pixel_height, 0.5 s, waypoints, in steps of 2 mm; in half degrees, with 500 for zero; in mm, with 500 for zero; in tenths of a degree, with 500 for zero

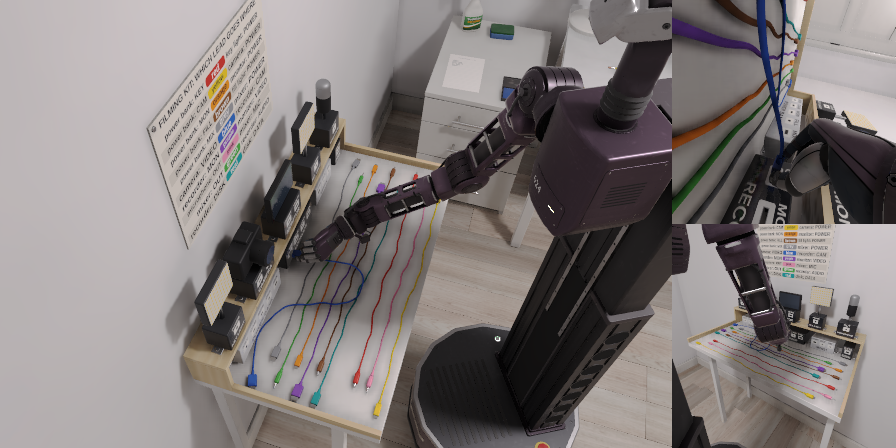R -92 1224 877, -86 49 16, -26 -13 -96, 6, tips 12 27 104, 12 54 107, 6 36 60, -8 34 54, -18 33 49. Base. Camera 2048, 0 78 62, 100 0 0

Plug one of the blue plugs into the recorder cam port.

R297250413502497500494t505535482i508462479m500500495r500500496l500500497 B500500500
